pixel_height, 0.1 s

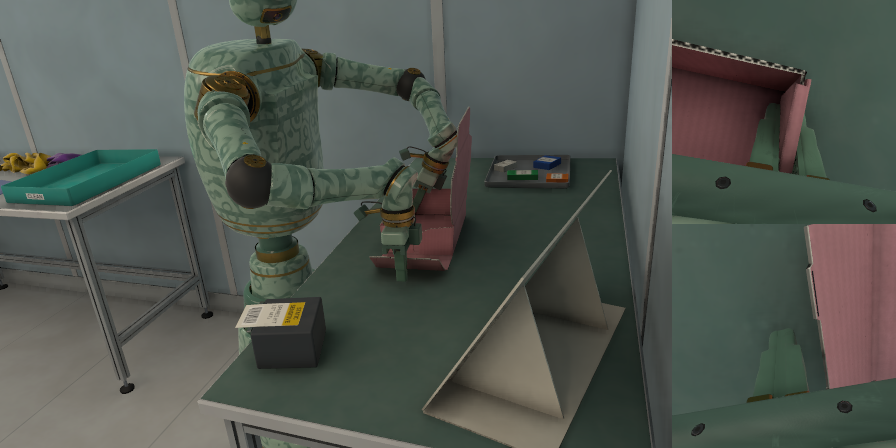R 75 560 1049, -1 100 0, 31 1 95, 0. L 156 566 1453, -41 90 14, 33 0 94, 9. Base. Camera 595, -4 38 92, 99 12 0

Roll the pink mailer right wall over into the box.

R403269035500500500501 L414207021501500502498 B500500500
